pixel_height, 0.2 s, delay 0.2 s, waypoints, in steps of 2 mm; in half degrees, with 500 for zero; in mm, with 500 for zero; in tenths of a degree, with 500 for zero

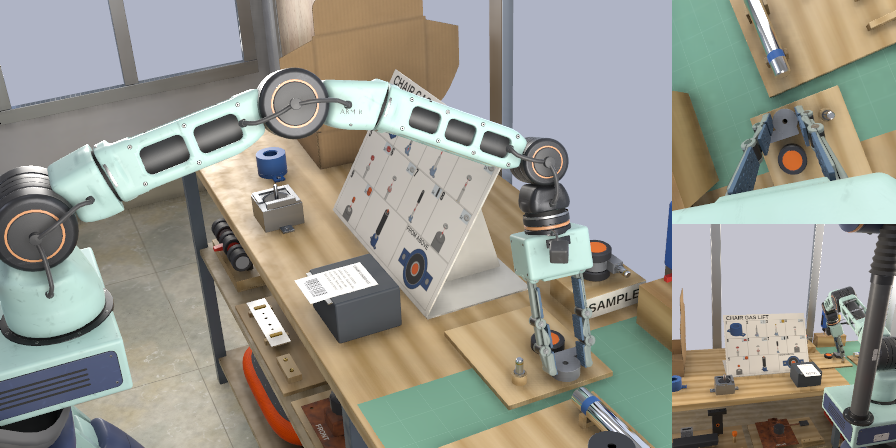R 259 845 1110, 10 93 -34, -97 1 -25, 40. Base. Camera 1668, -4 48 88, 100 8 0

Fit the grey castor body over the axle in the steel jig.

R565337426500499500491 B500500500
